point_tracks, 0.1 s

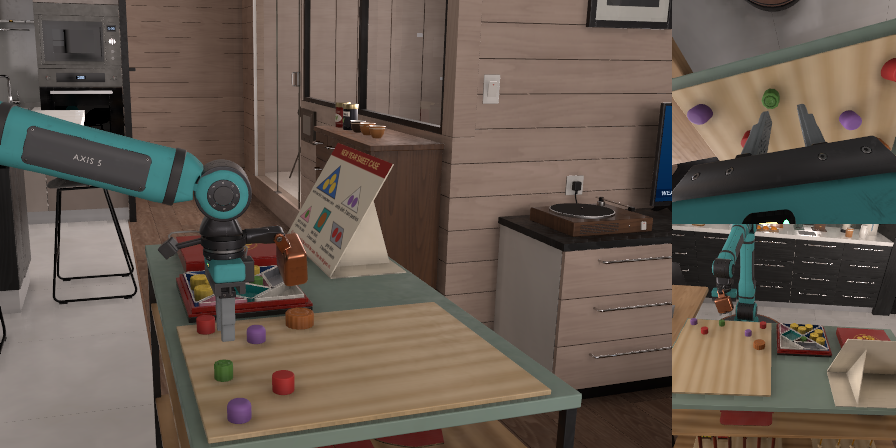R -175 165 1167, -1 97 24, -30 -23 93, 37. Camera 512, 1 -97 -23
0: (222.9, 254.3, 1.139)
1: (227.5, 333.6, 1.141)
2: (221.8, 320.6, 1.193)

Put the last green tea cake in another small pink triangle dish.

0: (221.2, 265.1, 1.120)
1: (225.9, 345.8, 1.121)
2: (220.1, 332.4, 1.174)
